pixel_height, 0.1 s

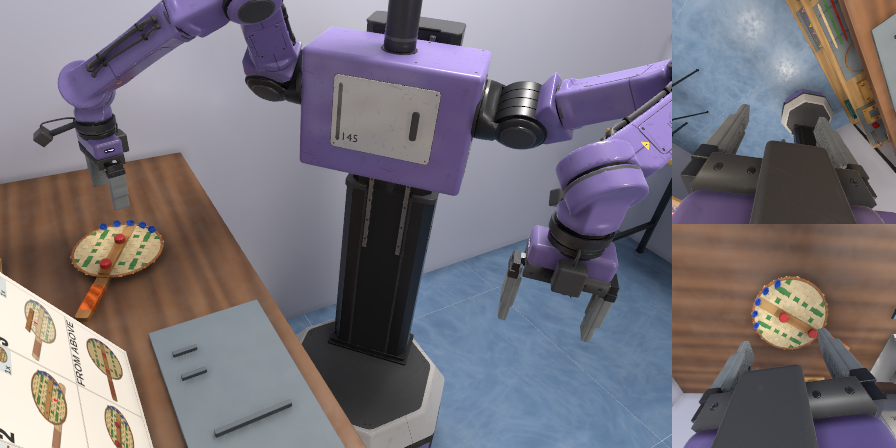R -402 570 877, 0 100 0, 65 0 -76, 94. L 305 486 499, 0 100 0, -95 0 31, 94. Base. Camera 712, 4 58 82, 100 -6 0

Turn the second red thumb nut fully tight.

done
